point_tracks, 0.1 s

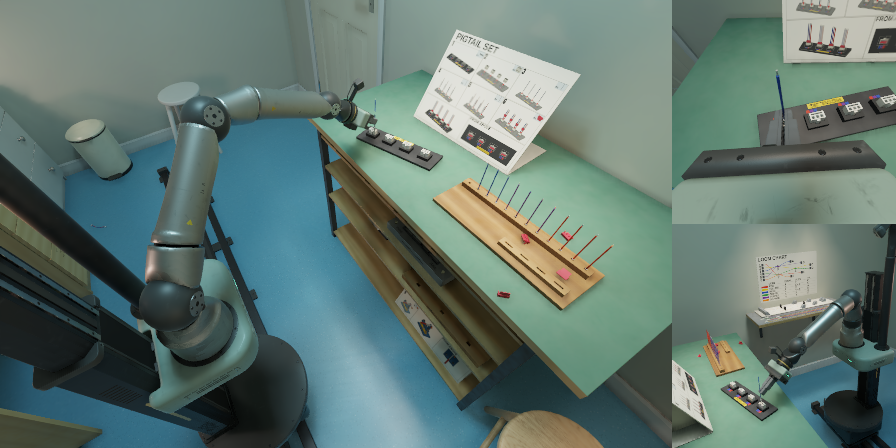R 124 -351 1073, 66 -5 75, 64 56 -53, 2. Base. Camera 697, -8 -63 -77
0: (349.2, 112.1, 0.984)
1: (369.3, 118.2, 1.079)
2: (373.8, 120.7, 1.067)
base: (0.000, 0.000, 0.000)

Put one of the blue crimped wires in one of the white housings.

0: (348.9, 111.8, 0.985)
1: (369.3, 117.9, 1.079)
2: (373.5, 120.2, 1.068)
